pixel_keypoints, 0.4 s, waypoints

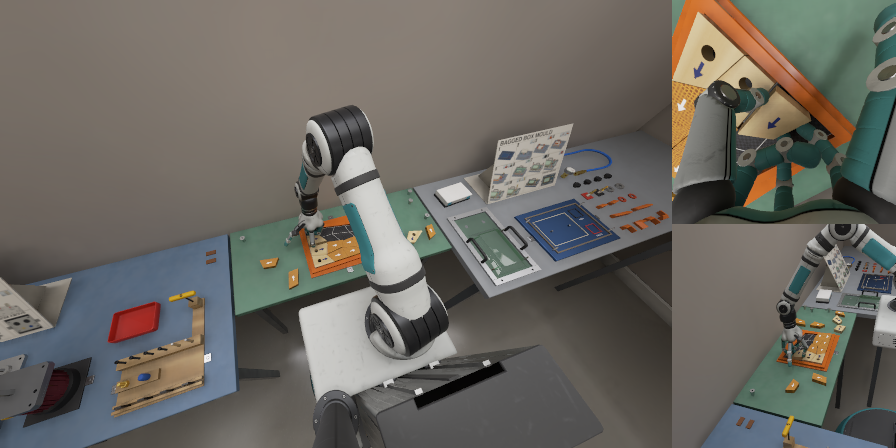R -98 58 965, 2 71 70, -9 -70 71, 42, tips 0 -40 147, 110 -36 130, 13 20 146, -14 19 146, 20 7 93. Base. Camera 867, 0 -56 -83

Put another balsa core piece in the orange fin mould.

R474487508477525507476513498t500507498i501500499m498494498r501495498l500500500 B500500500
